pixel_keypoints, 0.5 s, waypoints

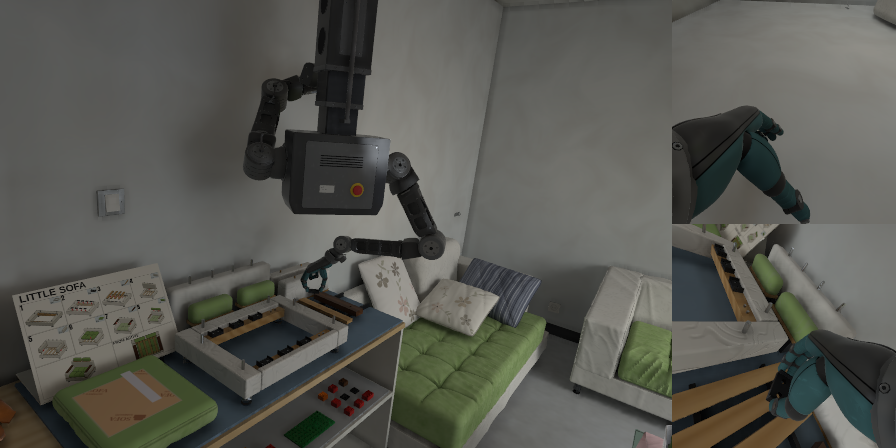R -90 266 1806, -8 96 25, -100 -8 -3, 40, tips 15 20 124, 23 75 125, 6 75 125, -10 43 56. L -16 -563 1983, -73 34 59, -42 44 -79, 96, tips 15 12 123, 21 -106 124, 4 -106 125, -13 -107 122. Base. Camera 864, 9 -96 -25

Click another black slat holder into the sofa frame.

R452552440455593448444596434t503530491i499485497m500486496r500500500 L515293500 B500500500
